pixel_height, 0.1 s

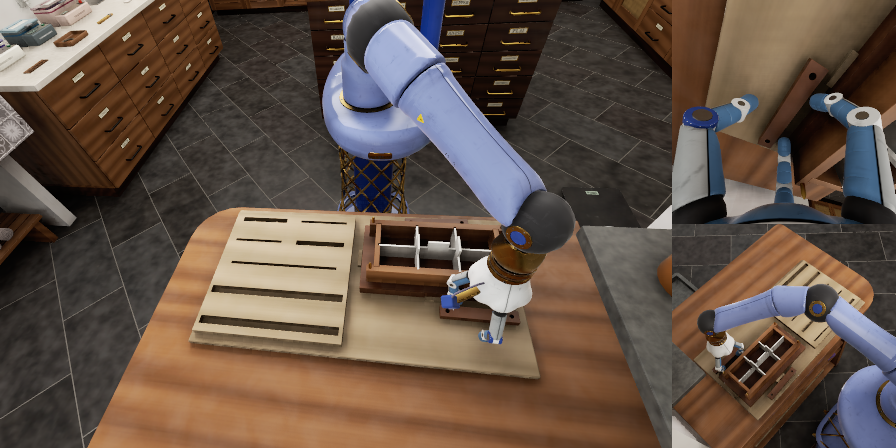R 210 571 247, 0 100 0, 14 0 99, 67, tips 0 -41 147, 36 21 147, -36 21 147. Base. Camera 610, -7 77 63, 100 8 0

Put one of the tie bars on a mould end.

R480312033500499500501t500500500i500500500m500500500 B500500500
